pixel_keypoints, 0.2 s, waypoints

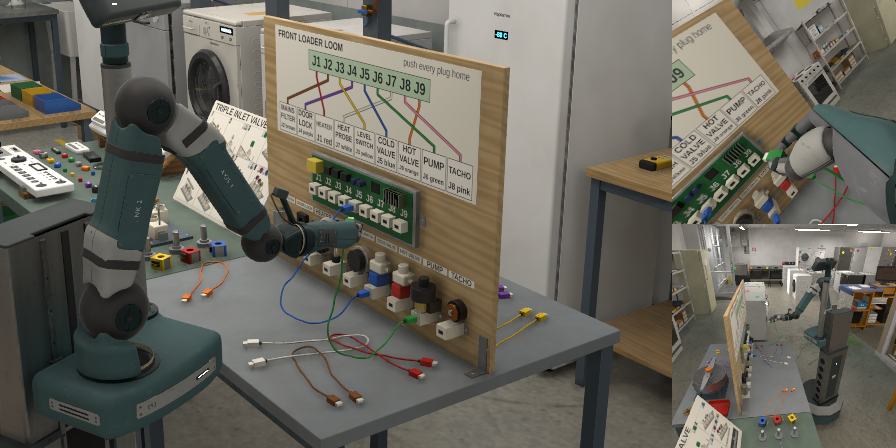R 26 2 2036, 24 -15 96, 97 14 -22, 5, tips 15 31 124, 16 58 126, 6 45 63. Base. Camera 995, -1 -94 -33

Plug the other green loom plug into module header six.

R497514500507499500516500501t502519493i503480492m500500500 B465501474
